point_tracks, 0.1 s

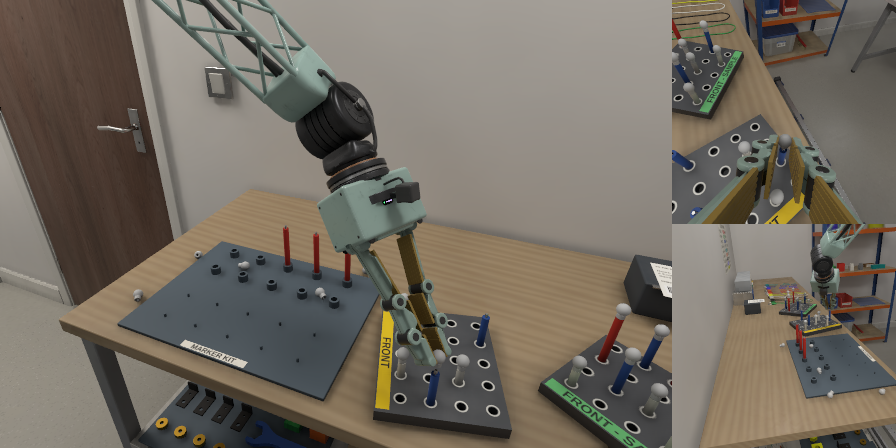R 127 166 578, 38 92 -7, -80 29 -53, 16. Base. Camera 547, 1 -87 -48
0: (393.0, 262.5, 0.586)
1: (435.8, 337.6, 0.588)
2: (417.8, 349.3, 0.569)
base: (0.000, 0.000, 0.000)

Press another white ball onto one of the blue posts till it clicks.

0: (392.2, 264.5, 0.588)
1: (431.0, 341.9, 0.585)
2: (421.2, 348.3, 0.575)
